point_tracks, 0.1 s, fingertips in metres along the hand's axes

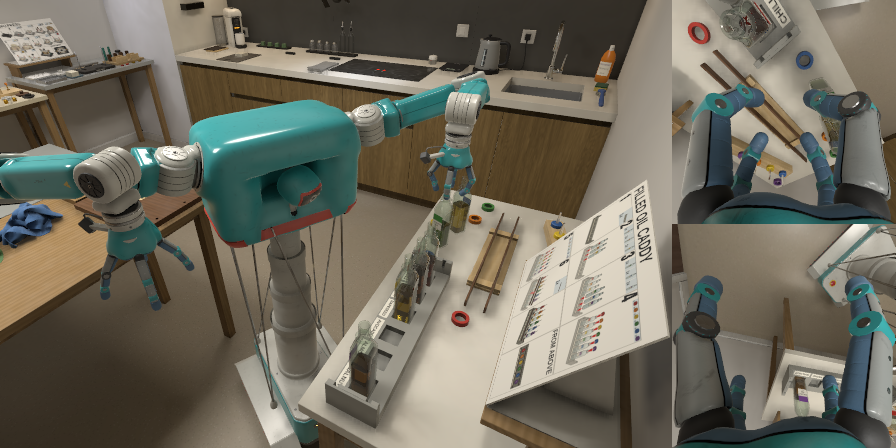R -342 101 724, 2 82 57, 87 -30 40, 126, tips 0 -73 123, 72 0 123, 0 72 123, -72 0 123. L 295 -91 1033, 2 82 57, -92 -21 33, 51, tips 0 32 123, 33 0 123, 0 -32 123, -33 0 123. Base. Camera 1627, -2 -82 -57
0: (127.2, 224.2, 0.656)
1: (104.1, 292.8, 0.695)
2: (188.6, 264.4, 0.753)
3 thumb: (0.000, -0.073, 0.123)
4 index: (0.072, 0.000, 0.123)
5 middle: (0.000, 0.072, 0.123)
6 ring: (-0.072, 0.000, 0.123)
10: (455.6, 145.3, 0.965)
11: (434.6, 185.8, 1.045)
12: (462.3, 190.8, 1.021)
13 thumb: (0.000, 0.032, 0.123)
14 index: (0.033, 0.000, 0.123)
15 middle: (0.000, -0.032, 0.123)
16 ring: (-0.033, 0.000, 0.123)
base: (0.000, 0.000, 0.000)

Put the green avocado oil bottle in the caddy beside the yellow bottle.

0: (127.2, 224.2, 0.655)
1: (104.1, 292.8, 0.695)
2: (188.6, 264.4, 0.753)
10: (456.2, 139.9, 0.970)
11: (435.2, 180.6, 1.050)
12: (463.0, 185.5, 1.026)
14 index: (0.032, 0.000, 0.124)
15 middle: (0.000, -0.033, 0.123)
